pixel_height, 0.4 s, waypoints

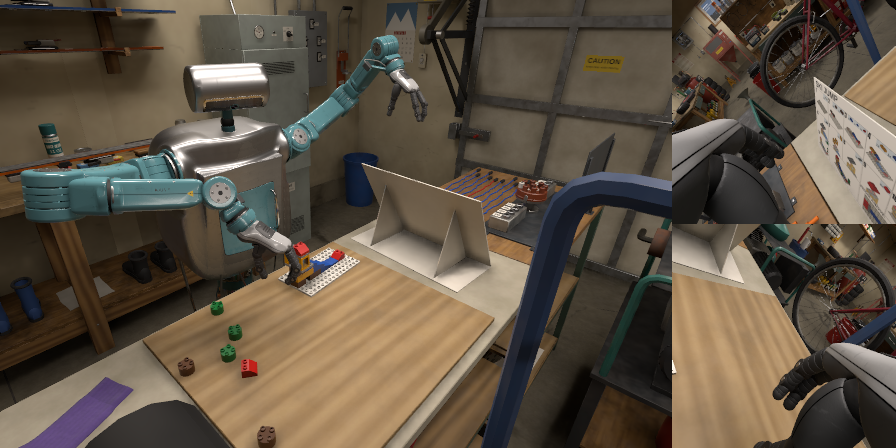R -130 496 728, 0 100 2, 98 0 -20, 43, tips 15 18 124, 24 76 125, 7 76 125. L 221 250 1276, 0 100 0, -73 0 68, 96, tips 15 12 123, 21 -106 124, 4 -106 125. Base. Camera 657, 0 45 89, 100 -1 0

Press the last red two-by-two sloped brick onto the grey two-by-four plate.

R261295153499552501500t500500500i500500500m500500500 L403114407 B500500500
